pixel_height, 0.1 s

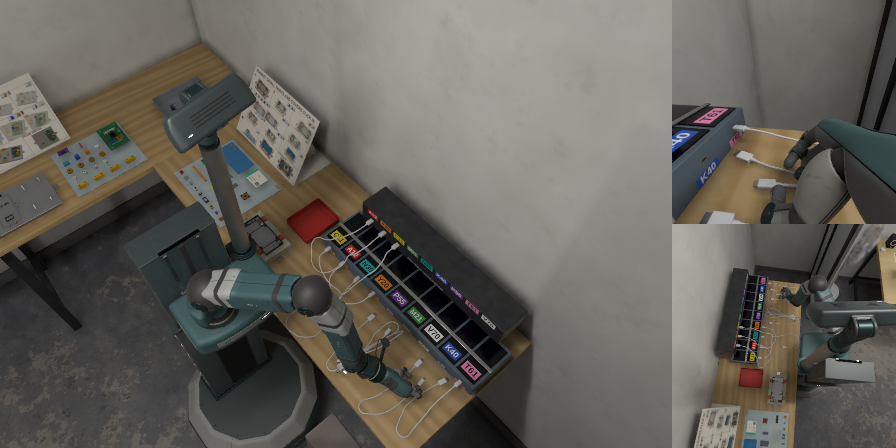R 193 1675 568, 58 73 35, 51 0 -86, 14, tips 17 27 106, 18 68 108, 6 44 74. Base. Camera 1703, -2 82 57, 100 3 0

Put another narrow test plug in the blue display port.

R416380025501500499497t500503499i500497499m500500500 B500500500
